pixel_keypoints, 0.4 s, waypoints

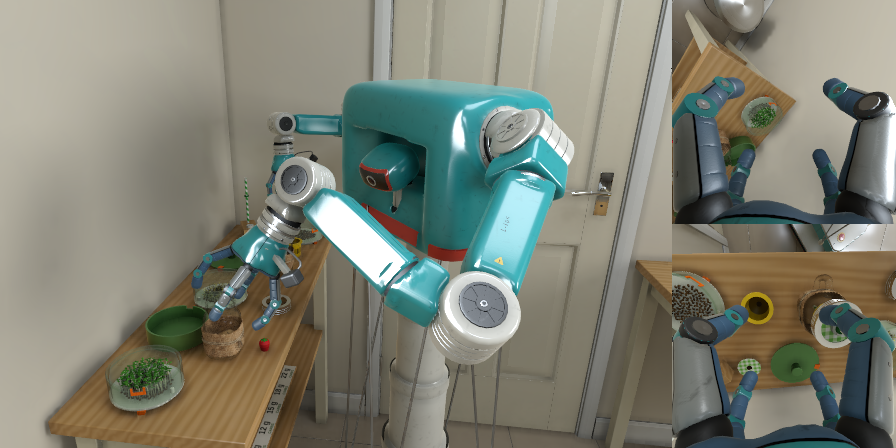R -146 -85 1510, 6 97 25, -81 19 -55, 86, tips 0 -50 124, 49 0 123, 0 49 123, -49 0 123. L -161 117 751, -55 82 17, -11 14 -98, 93, tips 0 53 123, 54 0 124, 0 -54 124, -54 0 124. Base. Camera 1492, 0 -94 -35

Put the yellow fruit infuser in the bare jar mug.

R455453537471502544440514543t500500500i500500500m500500500r500500500 L435518500379633497403599503t500500500i500500500m500500500r500500500 B500500500
